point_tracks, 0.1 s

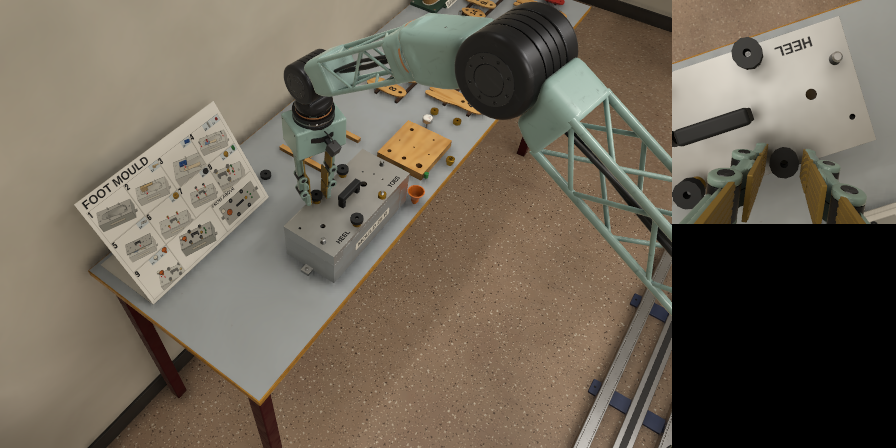R -48 -80 1385, 0 62 79, -89 36 -29, 39. Base. Camera 1187, 1 -62 -79
0: (313.8, 155.0, 1.290)
1: (325.9, 186.0, 1.393)
2: (304.1, 194.4, 1.376)
base: (0.000, 0.000, 0.000)

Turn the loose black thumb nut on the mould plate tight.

0: (313.7, 154.9, 1.290)
1: (322.4, 187.3, 1.390)
2: (307.6, 193.0, 1.379)
